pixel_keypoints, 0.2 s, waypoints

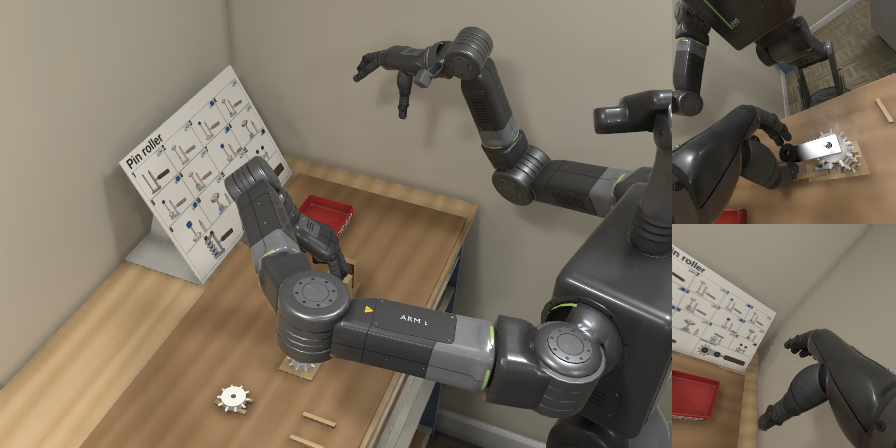R 89 -255 1509, -31 55 78, -72 -67 19, 96, tips 15 -12 123, 21 106 124, 4 106 125, -13 107 122, -28 104 102. L -36 105 1341, -2 77 64, -99 -10 9, 33, tips 15 -23 124, 23 -70 125, 7 -71 126, -10 -40 66, -22 -40 60. Base. Camera 1100, 1 -77 -64

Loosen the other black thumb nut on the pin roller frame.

R567240500565334500523278500t500500500i500500500r500500500 L479511501463586501495591501t500500500i500500500m500500500r500500500l500500500 B500500500
